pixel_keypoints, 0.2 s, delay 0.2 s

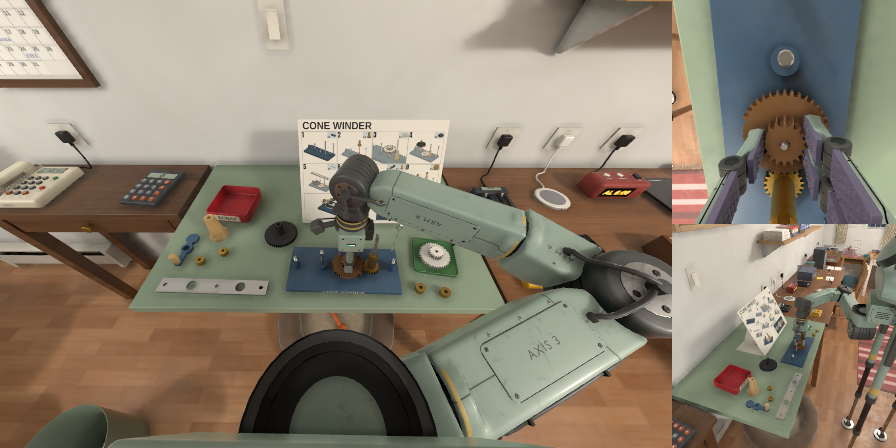R 32 89 563, 0 66 75, 3 -75 66, 33. Base. Head 1 49. Camera 542, 0 -66 -75

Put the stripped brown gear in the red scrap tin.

R510471409508537427507514421 E500500
